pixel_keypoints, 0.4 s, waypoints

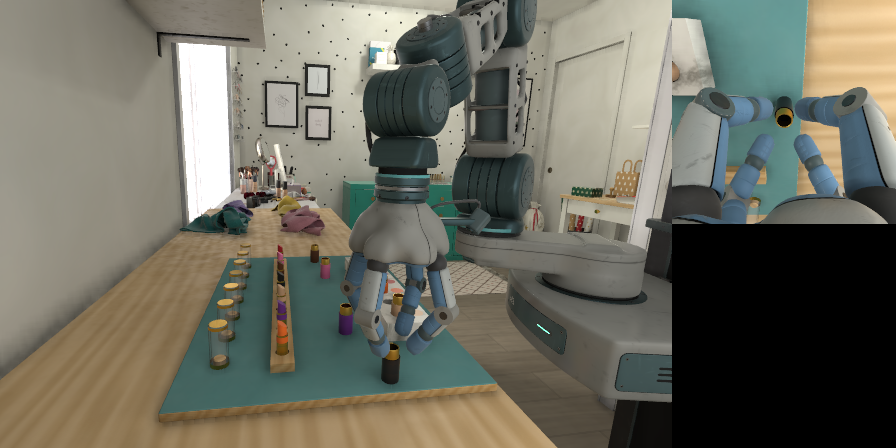R 68 129 421, -2 98 19, -59 14 -80, 37, tips 0 -28 157, 28 0 157, 0 28 157, -28 0 158. Base. Camera 282, 2 -98 -20

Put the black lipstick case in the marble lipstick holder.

R560546512563676503545702521t500505500i496500500m500496500r505500500 B500500500
